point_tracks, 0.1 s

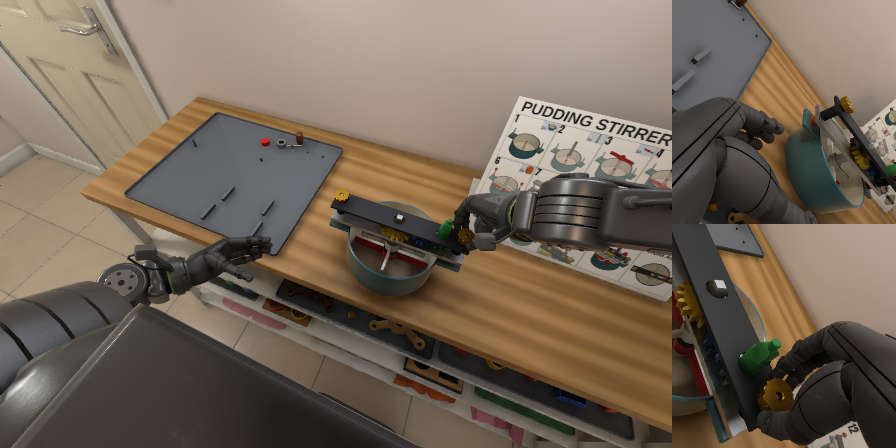R 226 20 514, 0 59 80, -15 -80 59, 24, tips 13 20 105, 20 56 105, 5 56 106, -8 34 56, -18 33 50. L -140 61 527, 99 12 -5, -10 54 -84, 81, tips 13 10 103, 18 -89 104, 3 -90 105, -11 -90 102, -24 -88 86. Base. Camera 588, 0 -59 -81
0: (495.6, 186.3, 0.417)
1: (470.7, 244.9, 0.501)
2: (460.5, 224.3, 0.527)
3: (0.013, 0.020, 0.105)
4: (0.020, 0.056, 0.105)
5: (0.005, 0.056, 0.106)
6: (-0.008, 0.034, 0.056)
7: (-0.018, 0.033, 0.050)
10: (191.2, 248.7, 0.533)
11: (246.5, 276.5, 0.485)
12: (265.0, 240.4, 0.569)
13: (0.013, 0.010, 0.103)
14: (0.018, -0.089, 0.104)
15: (0.003, -0.090, 0.105)
16: (-0.011, -0.090, 0.102)
17: (-0.024, -0.088, 0.086)
base: (0.000, 0.000, 0.000)

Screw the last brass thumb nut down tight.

0: (496.2, 186.4, 0.417)
1: (468.9, 240.6, 0.506)
2: (462.5, 228.2, 0.521)
3: (0.014, 0.037, 0.100)
4: (0.019, 0.049, 0.103)
5: (0.005, 0.049, 0.103)
6: (-0.008, 0.034, 0.054)
7: (-0.018, 0.033, 0.048)
10: (191.1, 248.6, 0.533)
11: (246.4, 276.4, 0.486)
12: (264.9, 240.3, 0.570)
